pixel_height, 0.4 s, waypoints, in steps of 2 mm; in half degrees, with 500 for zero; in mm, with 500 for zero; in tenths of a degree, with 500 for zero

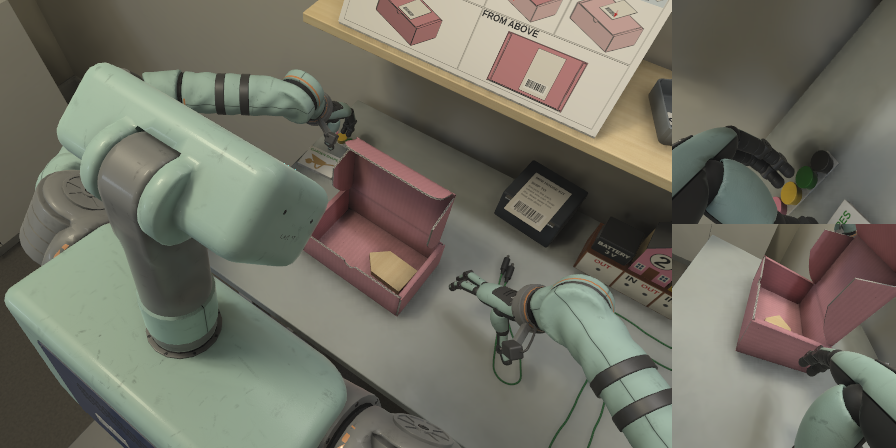R 224 766 317, -13 98 -16, -40 10 91, 81, tips 13 -31 89, 18 110 90, 3 110 91. L 8 800 743, 0 100 1, -64 1 -77, 38, tips 13 -14 104, 18 -64 105, 4 -65 105. Base. Camera 1653, 0 83 55, 100 0 0

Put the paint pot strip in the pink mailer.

R477324443500500500500t501500501i500501500m500500500 L356140415500501500499t500500500i500500500 B500500500
